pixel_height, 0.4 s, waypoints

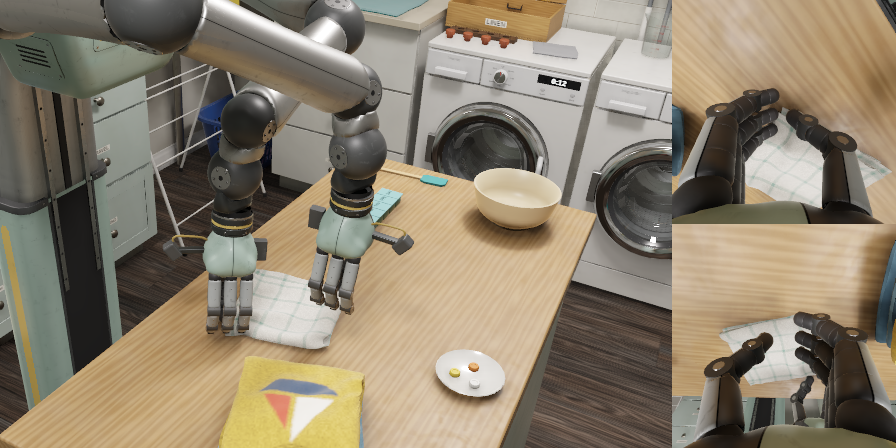R 43 628 887, -4 100 2, -35 1 -94, 24, tips 0 -21 145, 23 19 146, 0 20 147, -23 19 147. L -127 688 889, -5 99 -16, -22 14 97, 8, tips 0 11 143, 23 -14 146, 0 -14 146, -23 -14 146. Base. Camera 708, 3 50 87, 100 -6 0

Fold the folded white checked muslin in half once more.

R339292080500500500501t500500500i500500500m500499500r500500500 L225319018503499500513t500511504i500499500m500498501r500498500 B500500500
